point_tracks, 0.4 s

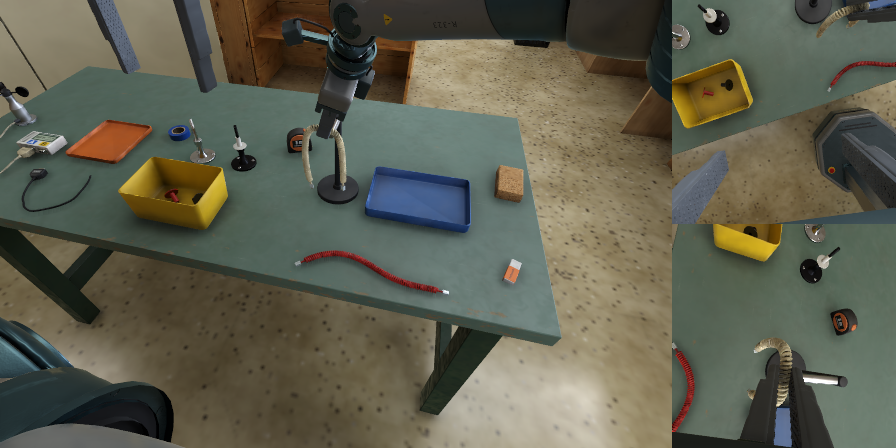R -21 -185 661, -22 31 93, 25 -90 36, 12. L -235 -212 480, 0 68 74, 91 30 -28, 128. Camera 622, 0 -68 -74
0: (338.6, 83.4, 0.550)
1: (322.0, 133.1, 0.656)
2: (326.4, 119.5, 0.667)
10: (126.9, -36.4, 0.391)
11: (208.5, 80.1, 0.459)
12: (125.6, 60.8, 0.500)

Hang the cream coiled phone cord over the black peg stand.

0: (348.6, 72.1, 0.590)
1: (332.1, 120.8, 0.695)
2: (335.5, 109.9, 0.706)
10: (127.1, -36.3, 0.391)
11: (208.7, 80.2, 0.459)
12: (125.7, 60.7, 0.500)
